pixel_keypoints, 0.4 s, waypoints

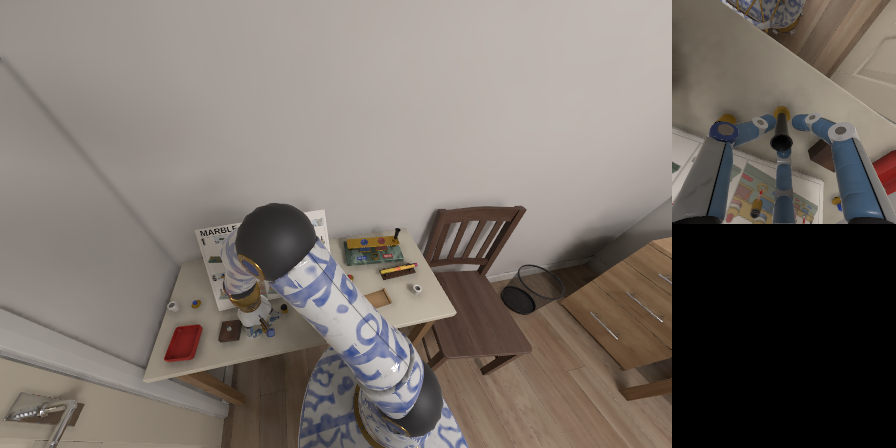R -235 321 714, -2 71 70, -97 15 -17, 22, tips 0 -19 147, 17 10 146, -17 10 146. Base. Camera 1598, 0 -71 -70

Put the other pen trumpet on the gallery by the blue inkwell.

R417623500431647498421649501t500508500i494497500m506497500 B500500500
